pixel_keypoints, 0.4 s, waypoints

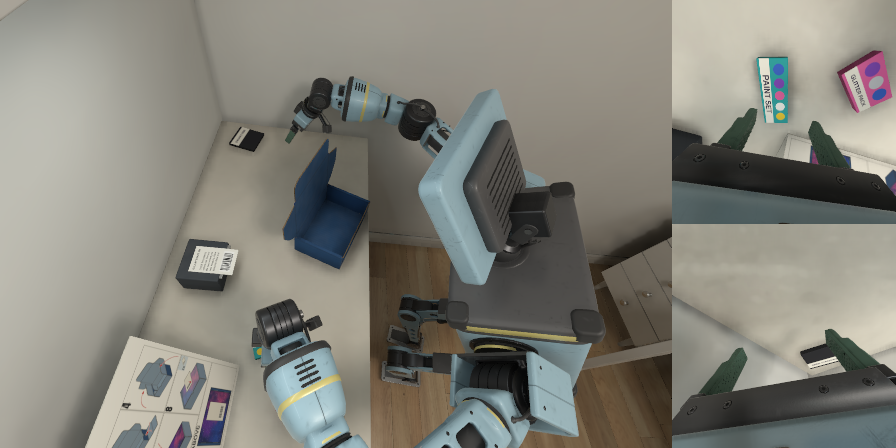R -141 -345 1140, -46 29 84, -48 71 -51, 110. L -155 290 731, -25 53 81, 7 84 -53, 73. Base. Camera 863, 11 -54 -83

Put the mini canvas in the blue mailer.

R474330502470345501451374501 L438662501433712501435650501 B521453544
